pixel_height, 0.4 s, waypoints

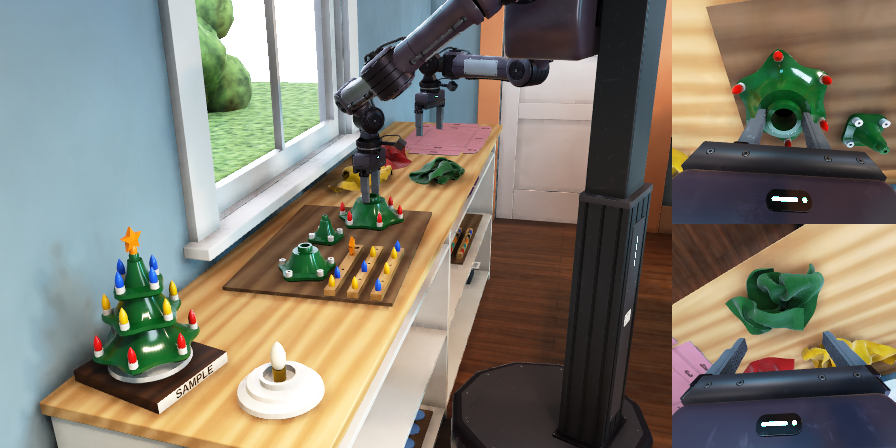R 288 462 2081, 0 100 0, -64 0 -77, 110. L 71 543 1659, 0 100 0, -46 0 -89, 52. Base. Camera 626, -1 35 94, 100 4 0

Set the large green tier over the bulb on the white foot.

R429128165 L370192090500500500490 B500500500
